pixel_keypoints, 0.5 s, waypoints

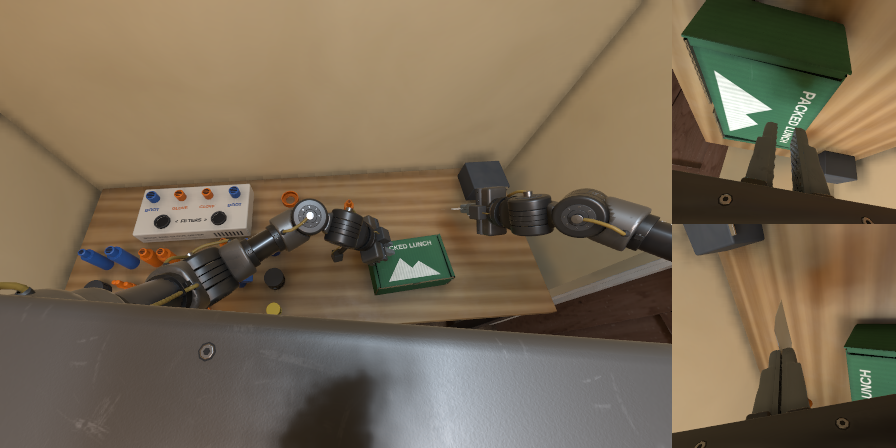R 351 -41 766, -16 -11 98, 9 99 13, 0. L 142 66 768, 60 26 75, -16 -89 44, 15. Base. Head 4 62. Camera 834, 0 -47 -88

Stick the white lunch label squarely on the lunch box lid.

R605529442579519454580536449 L528520500 B500500500 E500500
